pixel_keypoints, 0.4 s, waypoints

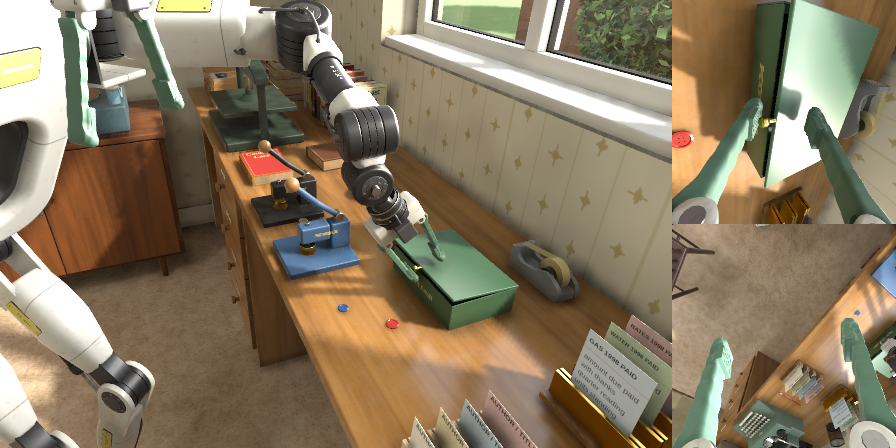R -239 -126 558, 0 86 51, 40 -47 79, 124. L 174 77 950, 49 62 61, 79 -62 -1, 50. Camera 638, 0 -86 -52

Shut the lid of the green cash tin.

R271170500 L561505503599545503573575503
